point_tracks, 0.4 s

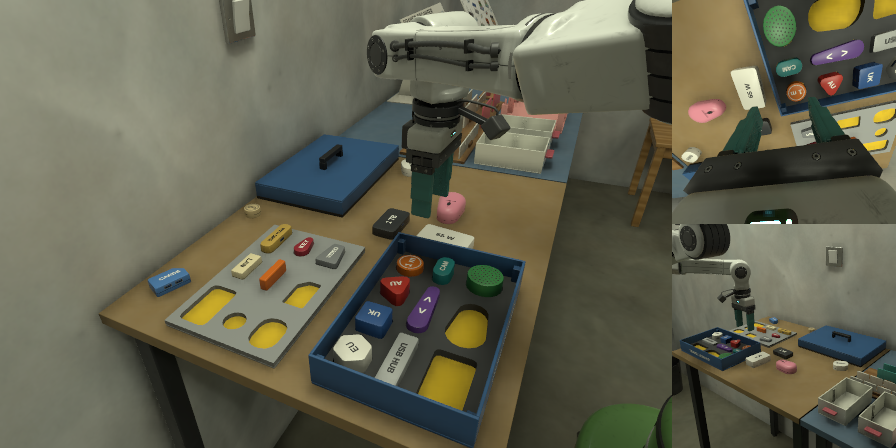R 146 -40 715, 4 85 52, -52 46 -72, 65. Base. Camera 488, -5 -85 -52
0: (435.6, 121.4, 0.652)
1: (439.7, 185.6, 0.745)
2: (419.0, 209.0, 0.684)
base: (0.000, 0.000, 0.000)

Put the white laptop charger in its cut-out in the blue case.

0: (453.2, 137.9, 0.728)
1: (456.0, 194.2, 0.821)
2: (437.0, 215.8, 0.761)
